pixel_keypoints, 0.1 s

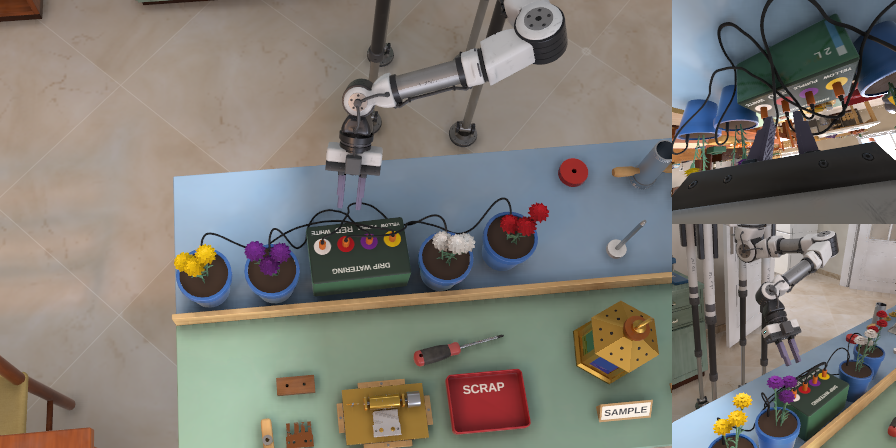R 28 -45 1665, -9 91 40, 99 11 -3, 26. Camera 1702, 1 -36 -93

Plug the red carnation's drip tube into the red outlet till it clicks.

R518361486496436496532441495
